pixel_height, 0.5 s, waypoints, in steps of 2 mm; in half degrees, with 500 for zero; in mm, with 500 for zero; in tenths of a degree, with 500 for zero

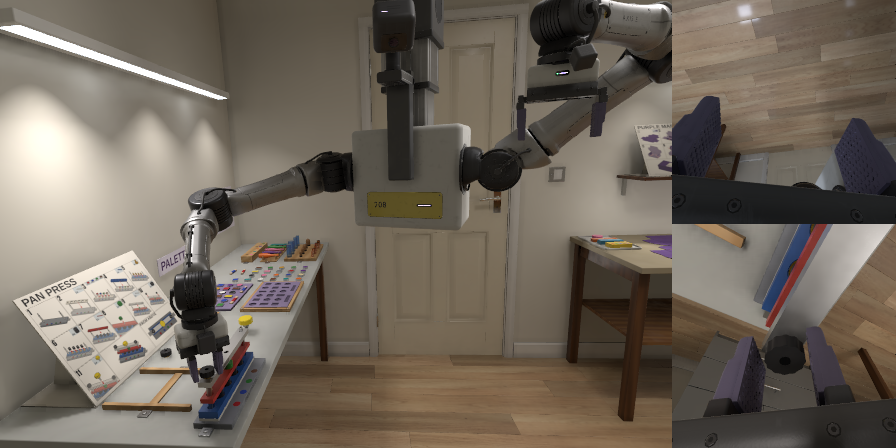R -290 429 699, 0 100 0, 85 0 53, 37. L 365 -14 631, 0 100 0, -90 0 44, 94. Base. Camera 1333, -1 19 98, 100 5 0

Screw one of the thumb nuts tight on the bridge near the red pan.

R205368452500376500500 B500500500
